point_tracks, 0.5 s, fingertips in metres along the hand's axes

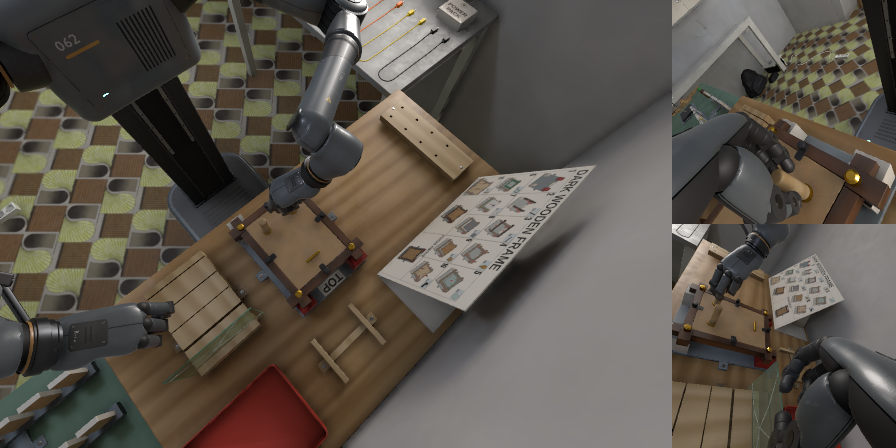R -305 163 522, -3 34 94, 97 -21 10, 9, tips 17 28 108, 25 64 109, 6 44 75, -13 40 66. L -105 -53 747, -3 33 94, 95 -28 13, 19, tips 17 -29 123, 25 -65 124, 6 -64 124, -13 -41 60. Base. Camera 805, 4 -34 -94
0: (99.0, 319.1, 0.409)
1: (138.9, 325.3, 0.520)
2: (157.3, 321.0, 0.523)
3 thumb: (0.017, 0.028, 0.108)
4 index: (0.025, 0.064, 0.109)
5 middle: (0.006, 0.044, 0.075)
6 ring: (-0.013, 0.040, 0.066)
10: (283.7, 176.1, 0.634)
11: (298.3, 198.2, 0.750)
12: (281.9, 202.7, 0.745)
13 thumb: (0.017, -0.029, 0.123)
14 index: (0.025, -0.065, 0.124)
15 middle: (0.006, -0.064, 0.124)
16 ring: (-0.013, -0.041, 0.060)
base: (0.000, 0.000, 0.000)

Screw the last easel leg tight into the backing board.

0: (98.8, 319.2, 0.409)
1: (138.8, 325.4, 0.520)
2: (157.0, 321.2, 0.523)
4 index: (0.026, 0.064, 0.109)
6 ring: (-0.013, 0.041, 0.066)
10: (283.5, 176.2, 0.634)
11: (292.0, 192.5, 0.754)
12: (287.2, 208.2, 0.741)
13 thumb: (0.017, -0.028, 0.124)
15 middle: (0.006, -0.065, 0.124)
16 ring: (-0.013, -0.040, 0.067)
